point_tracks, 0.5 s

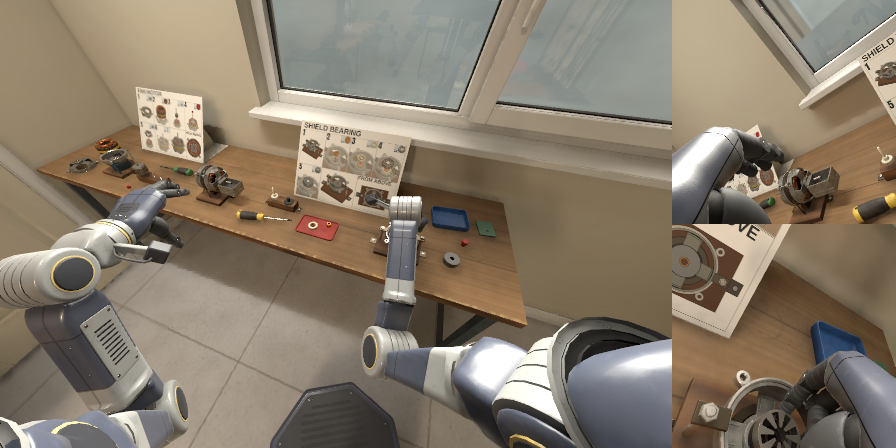R 216 33 735, 0 67 74, 60 -60 54, 22, tips 15 21 124, 16 71 125, 7 45 62, -10 43 56, -22 42 51. L -343 -15 493, -3 16 99, 4 99 -16, 96, tips 15 12 123, 21 -106 124, 4 -106 125, -13 -107 122, -28 -104 102. Base. Camera 641, 0 -67 -74
0: (409.9, 206.7, 0.646)
1: (398.0, 237.1, 0.724)
2: (403.6, 229.2, 0.746)
3: (0.015, 0.021, 0.124)
4: (0.016, 0.071, 0.125)
5: (0.007, 0.045, 0.062)
6: (-0.010, 0.043, 0.056)
7: (-0.022, 0.042, 0.051)
10: (131.9, 202.6, 0.374)
11: (177.3, 242.5, 0.484)
12: (181.2, 190.7, 0.502)
13: (0.015, 0.012, 0.123)
14: (0.021, -0.106, 0.124)
15: (0.004, -0.106, 0.125)
16: (-0.013, -0.107, 0.122)
17: (-0.028, -0.104, 0.102)
base: (0.000, 0.000, 0.000)

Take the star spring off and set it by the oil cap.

0: (413.5, 203.1, 0.630)
1: (400.8, 232.6, 0.714)
2: (404.6, 227.5, 0.728)
3: (0.016, 0.040, 0.120)
4: (0.018, 0.052, 0.121)
5: (0.007, 0.044, 0.063)
6: (-0.011, 0.043, 0.056)
10: (131.8, 202.6, 0.374)
11: (177.3, 242.5, 0.484)
12: (181.2, 190.7, 0.502)
